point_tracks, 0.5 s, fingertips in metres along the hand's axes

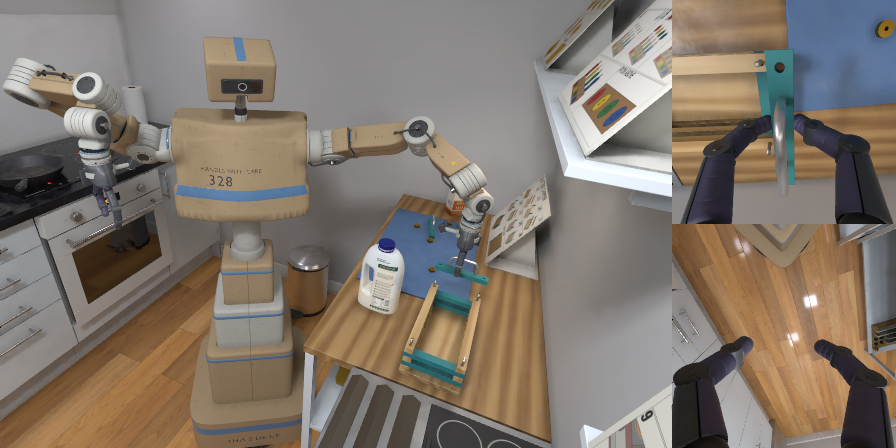R -561 -17 963, -7 87 49, 73 39 -57, 62, tips 0 -40 146, 0 39 147. L 370 139 1168, -7 86 50, 43 -43 80, 15, tips 0 15 145, 0 -16 146. Base. Camera 837, 7 -86 -50
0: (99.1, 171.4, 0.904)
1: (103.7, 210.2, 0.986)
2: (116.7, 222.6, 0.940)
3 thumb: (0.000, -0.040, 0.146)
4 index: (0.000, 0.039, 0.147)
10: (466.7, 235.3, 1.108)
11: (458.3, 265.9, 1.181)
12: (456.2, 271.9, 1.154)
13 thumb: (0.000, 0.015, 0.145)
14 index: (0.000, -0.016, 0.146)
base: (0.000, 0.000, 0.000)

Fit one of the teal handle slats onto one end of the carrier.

0: (99.2, 171.3, 0.904)
1: (103.7, 210.2, 0.987)
2: (116.7, 222.5, 0.940)
10: (463.3, 243.2, 1.098)
11: (455.0, 275.6, 1.163)
12: (453.8, 279.1, 1.147)
13 thumb: (0.000, -0.016, 0.126)
14 index: (0.000, 0.029, 0.115)
